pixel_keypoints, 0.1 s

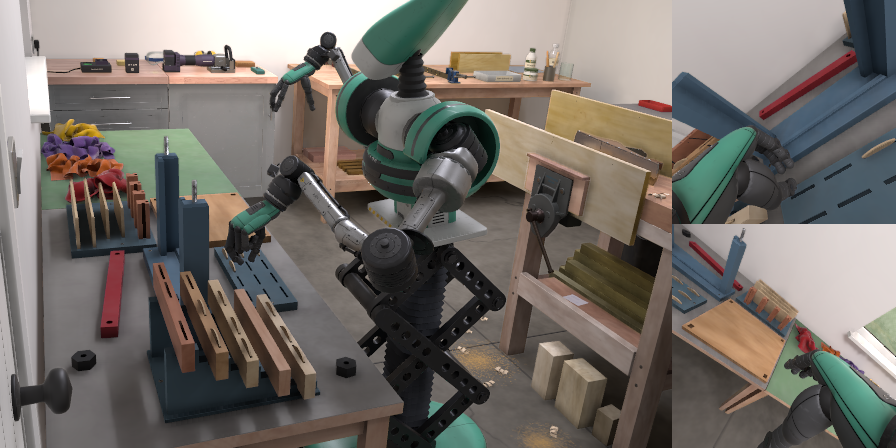R -127 -354 2090, -6 93 36, -93 8 -36, 96, tips 15 -12 123, 21 106 124, 4 106 125, -13 107 122, -28 104 102. L -200 73 1521, -8 93 35, 91 -7 41, 12, tips 15 -33 124, 23 -60 126, 6 -60 125, -10 -40 66, -21 -39 59. Base. Camera 737, 6 -93 -36

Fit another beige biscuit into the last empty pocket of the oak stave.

R459265500 L406472538413544538396546537t500500500i500500500m500500500r500500500l500500500 B500500500
